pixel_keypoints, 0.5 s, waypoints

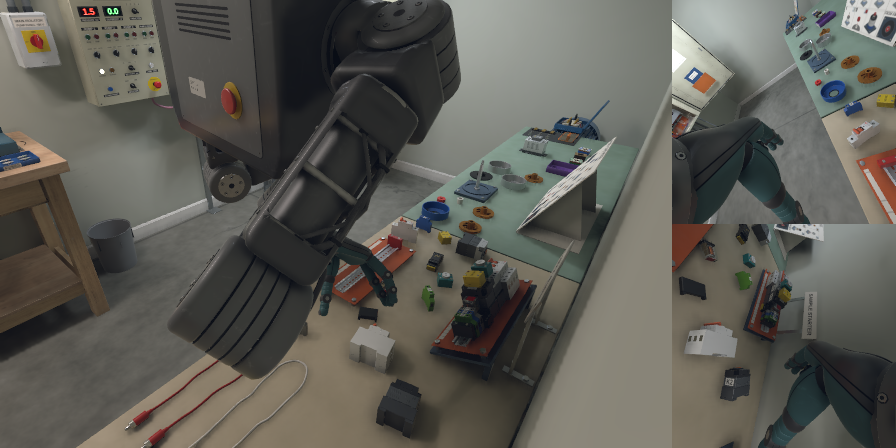R 35 141 685, 15 97 -21, 96 -9 27, 96, tips 15 -12 123, 21 106 124, 4 106 125, -13 107 122. L 58 -161 1153, -16 88 46, -39 37 -85, 96, tips 15 12 123, 21 -106 124, 4 -106 125, -13 -107 122. Base. Camera 687, 2 -86 -51

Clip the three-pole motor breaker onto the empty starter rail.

R508519500t500500500i500500500r500500500 L565448365533511385575517333t500500500r500500500 B500500500
